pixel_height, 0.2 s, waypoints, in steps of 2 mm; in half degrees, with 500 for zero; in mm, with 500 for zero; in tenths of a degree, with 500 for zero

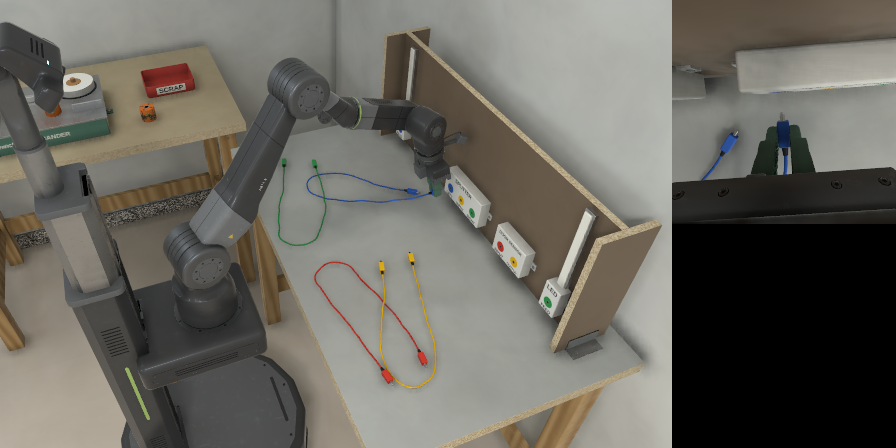R 271 1010 1212, 22 97 9, 38 0 -92, 12. Base. Camera 1902, 0 68 73, 100 0 0

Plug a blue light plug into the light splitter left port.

R435189446500502500488 B500500500
